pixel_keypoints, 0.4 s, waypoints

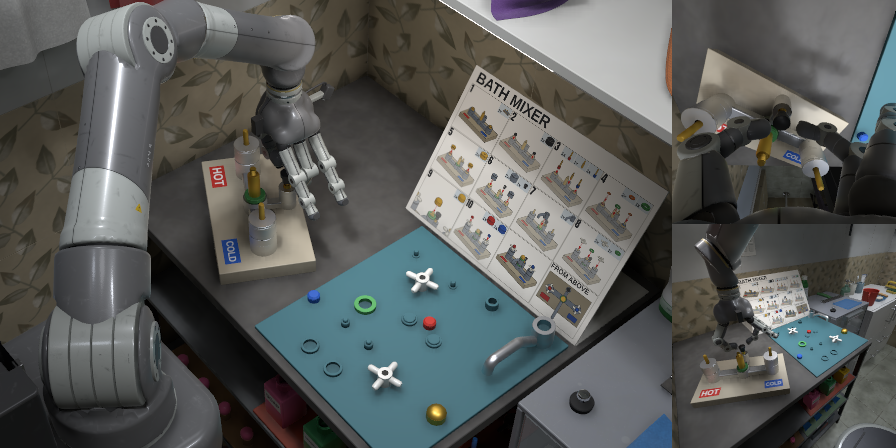R -87 -93 1839, -1 71 71, 60 57 -56, 30, tips 0 -28 158, 30 123 159, 0 25 161, -30 122 159. Base. Camera 1343, 0 -71 -71

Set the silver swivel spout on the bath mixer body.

R448302475441371477459396475t500500500i500502498m500501500r500503497 B500500500
